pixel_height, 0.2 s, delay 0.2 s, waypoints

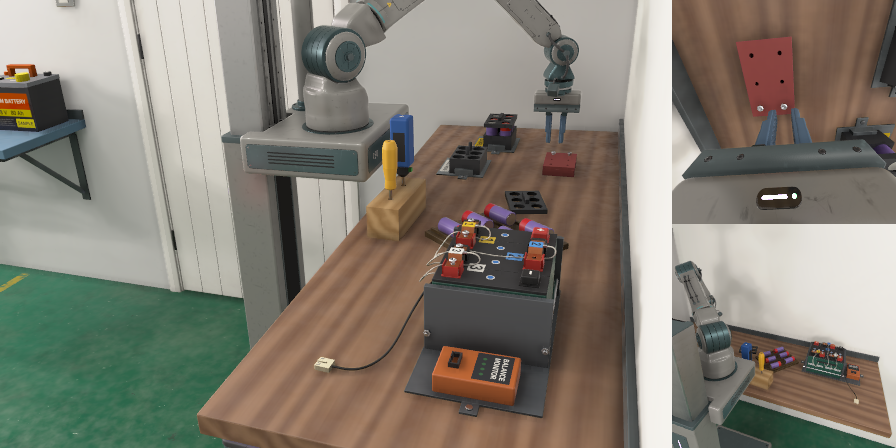R 541 513 1661, 0 100 0, -94 0 35, 20. Base. Camera 583, -2 40 92, 100 6 0

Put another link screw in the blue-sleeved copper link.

R554139064499500501500
